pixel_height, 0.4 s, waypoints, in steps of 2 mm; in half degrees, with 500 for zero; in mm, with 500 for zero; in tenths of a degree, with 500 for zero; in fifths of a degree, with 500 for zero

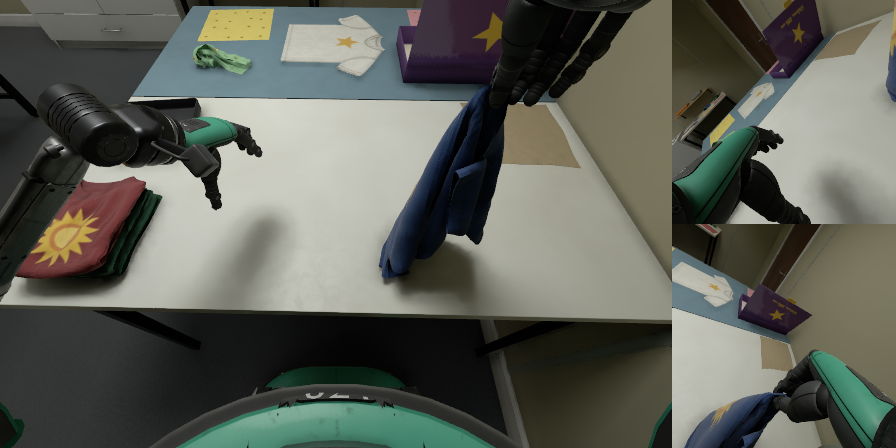R 164 163 264, 7 99 12, 53 -14 84, 0, tips 15 38 125, 21 51 126, 2 48 126, -13 47 122, -28 49 109. L -168 362 329, 4 100 8, -41 9 -91, 96, tips 15 13 123, 21 -106 124, 4 -106 126, -13 -107 121, -28 -103 103. Base. Head 0 51. Camera 1297, 0 84 54, 100 0 0

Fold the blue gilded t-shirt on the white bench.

R463104544504500498500t504534484i497480491m502491495r500501500l500500500 L235174467t500500500i500499500m500500500r500500500l500497498 B500500500 E500500
